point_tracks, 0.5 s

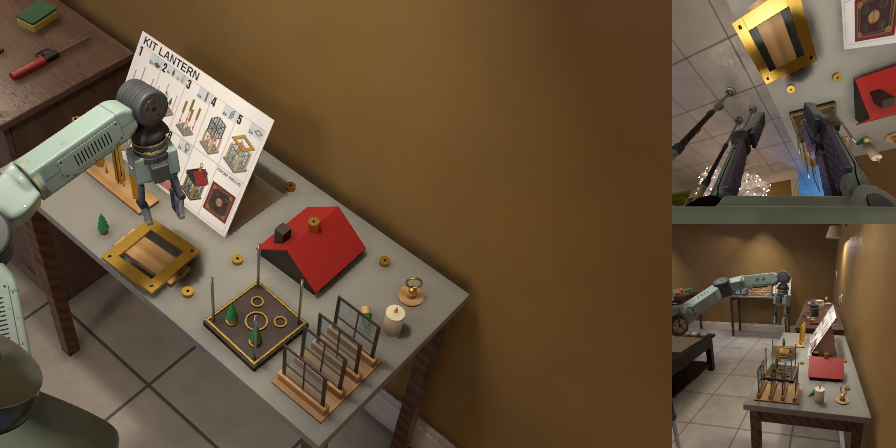R -338 -25 1675, 2 77 64, 87 -32 36, 49. Base. Camera 1504, 8 -65 -75
0: (152.1, 159.5, 1.599)
1: (144.8, 215.5, 1.663)
2: (178.2, 204.4, 1.688)
base: (0.000, 0.000, 0.000)

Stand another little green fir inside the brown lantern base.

0: (102.1, 153.4, 1.695)
1: (105.4, 208.8, 1.756)
2: (130.6, 190.4, 1.793)
